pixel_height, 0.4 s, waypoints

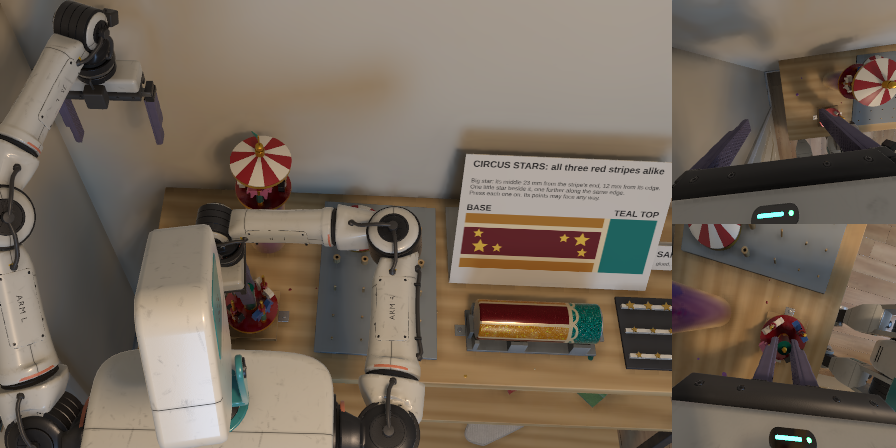R -137 1369 655, 14 99 1, 7 0 -100, 22. L -349 1085 818, 0 100 0, 100 0 -2, 128. Base. Camera 1483, 2 86 51, 100 -3 0

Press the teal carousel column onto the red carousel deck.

R247291111501500500510 L118133398 B500500500
